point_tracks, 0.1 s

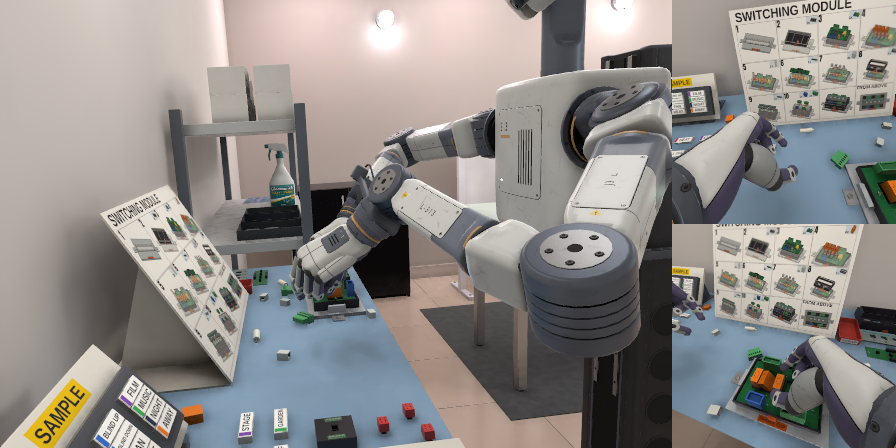R -11 108 1049, 11 89 -44, -99 8 -10, 18, tips 15 24 124, 15 70 125, 6 43 73, -10 41 64, -22 40 58. L -35 111 828, -14 78 61, 93 -12 36, 19, tips 15 -23 124, 15 -71 125, 6 -43 74, -10 -40 65, -22 -39 59. Base. Camera 351, -6 -98 -18
0: (323.9, 223.6, 1.102)
1: (338.8, 273.5, 1.051)
2: (320.9, 275.1, 1.047)
3: (0.015, 0.024, 0.124)
4: (0.015, 0.070, 0.125)
5: (0.006, 0.043, 0.073)
6: (-0.010, 0.041, 0.064)
7: (-0.022, 0.040, 0.058)
10: (323.1, 234.4, 0.755)
11: (325.2, 287.7, 0.835)
12: (303.1, 291.6, 0.821)
13: (0.015, -0.023, 0.124)
14: (0.015, -0.071, 0.125)
15: (0.006, -0.043, 0.074)
16: (-0.010, -0.040, 0.065)
17: (-0.022, -0.039, 0.059)
base: (0.000, 0.000, 0.000)

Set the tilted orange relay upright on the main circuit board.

0: (323.9, 215.7, 1.093)
1: (338.3, 266.6, 1.046)
2: (320.5, 267.9, 1.042)
3: (0.015, 0.023, 0.124)
4: (0.015, 0.069, 0.125)
5: (0.006, 0.043, 0.074)
6: (-0.010, 0.041, 0.066)
7: (-0.021, 0.040, 0.059)
10: (323.3, 234.4, 0.755)
11: (325.2, 287.7, 0.835)
12: (303.2, 291.6, 0.821)
14: (0.015, -0.070, 0.125)
15: (0.006, -0.044, 0.074)
16: (-0.010, -0.040, 0.066)
17: (-0.021, -0.039, 0.059)
